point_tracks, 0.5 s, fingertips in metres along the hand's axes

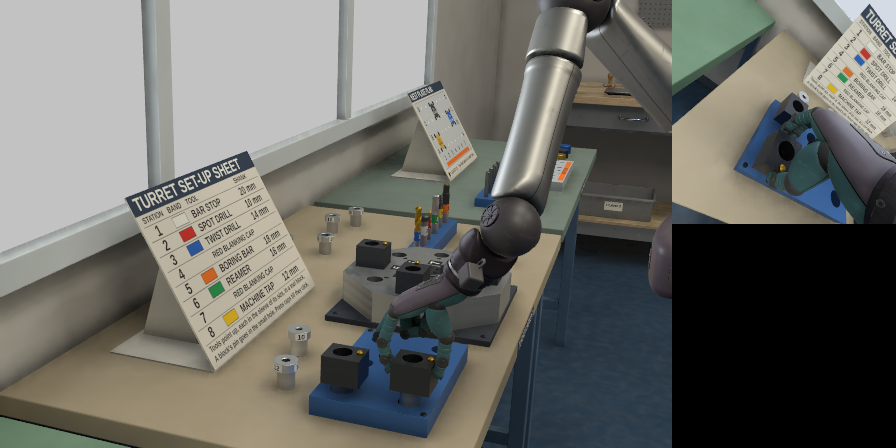R 107 194 1164, -2 96 27, -94 -11 33, 50, tips 15 14 125, 24 79 125, 6 79 125, -10 40 61, -21 40 55. Base. Camera 590, 2 -96 -27
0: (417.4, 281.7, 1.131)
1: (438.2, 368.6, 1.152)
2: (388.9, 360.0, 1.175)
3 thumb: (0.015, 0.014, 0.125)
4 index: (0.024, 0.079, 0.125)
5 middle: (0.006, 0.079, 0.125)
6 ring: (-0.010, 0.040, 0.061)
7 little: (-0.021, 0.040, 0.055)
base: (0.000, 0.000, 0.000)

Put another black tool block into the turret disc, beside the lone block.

0: (419.4, 199.8, 1.149)
1: (434.0, 286.4, 1.172)
2: (396.6, 280.1, 1.193)
3 thumb: (0.018, 0.051, 0.115)
4 index: (0.022, 0.059, 0.122)
5 middle: (0.006, 0.059, 0.120)
6 ring: (-0.010, 0.041, 0.057)
7 little: (-0.021, 0.041, 0.052)
